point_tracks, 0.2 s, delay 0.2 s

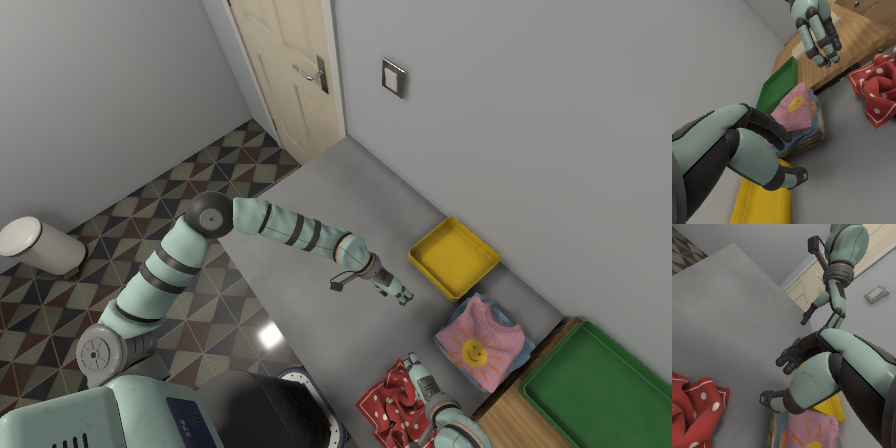R 177 344 724, 6 32 94, -33 -88 33, 33, tips 13 16 104, 18 62 105, 3 62 105. L 145 184 805, 27 53 80, -84 -27 47, 34, tips 12 -16 104, 18 -62 105, 3 -63 105. Base. Camera 983, -11 -47 -88
0: (423.6, 382.2, 0.611)
1: (417.9, 386.8, 0.715)
2: (408.2, 362.3, 0.733)
3: (0.013, 0.016, 0.104)
4: (0.018, 0.062, 0.105)
5: (0.003, 0.062, 0.105)
10: (385.6, 277.5, 0.708)
11: (382.9, 292.1, 0.817)
12: (402.7, 300.2, 0.792)
13: (0.012, -0.016, 0.104)
14: (0.018, -0.062, 0.105)
15: (0.003, -0.063, 0.105)
base: (0.000, 0.000, 0.000)

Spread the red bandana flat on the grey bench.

0: (392.7, 402.3, 0.624)
1: (392.9, 407.3, 0.725)
2: (382.8, 383.3, 0.744)
3: (0.013, 0.017, 0.104)
4: (0.018, 0.061, 0.105)
5: (0.003, 0.061, 0.105)
10: (393.3, 314.8, 0.695)
11: (386.8, 323.1, 0.806)
12: (406.2, 332.6, 0.784)
14: (0.018, -0.061, 0.105)
15: (0.003, -0.062, 0.105)
